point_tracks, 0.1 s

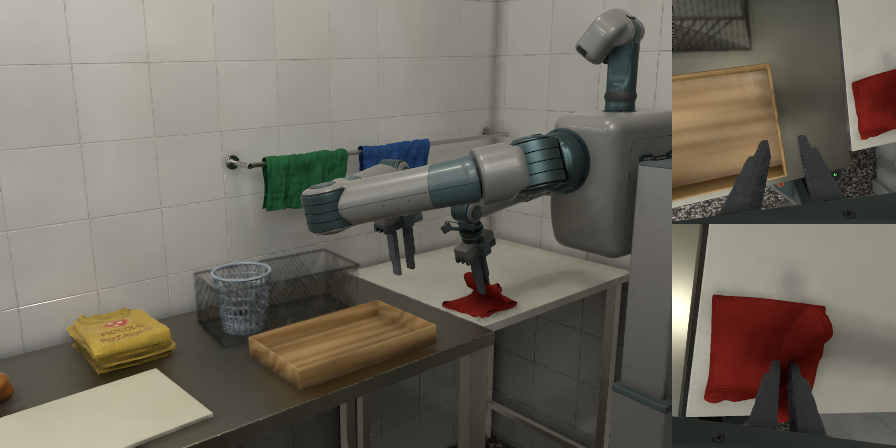R 435 188 1942, 27 88 40, 72 -46 52, 11. L 181 115 1752, 14 94 32, 80 -30 52, 37. Base. Camera 710, -2 -97 -24
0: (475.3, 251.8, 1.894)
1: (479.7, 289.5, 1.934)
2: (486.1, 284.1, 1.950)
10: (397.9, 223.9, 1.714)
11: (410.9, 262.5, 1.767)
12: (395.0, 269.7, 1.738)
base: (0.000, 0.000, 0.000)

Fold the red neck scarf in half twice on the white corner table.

0: (472.4, 257.7, 1.890)
1: (478.3, 294.3, 1.933)
2: (483.6, 289.6, 1.946)
10: (395.2, 223.6, 1.709)
11: (408.1, 262.6, 1.762)
12: (392.1, 269.7, 1.732)
